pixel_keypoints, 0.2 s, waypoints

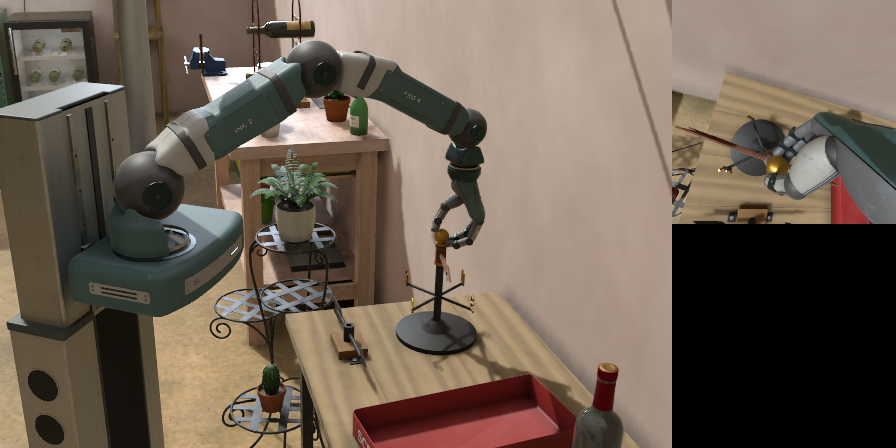R 225 20 1694, -58 67 47, 76 66 0, 23, tips 16 27 124, 24 64 125, 7 66 125. Base. Camera 897, 0 -93 -38

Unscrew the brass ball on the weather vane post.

R642444522602508498611517504t500517495i499492497m500492497 B500500500
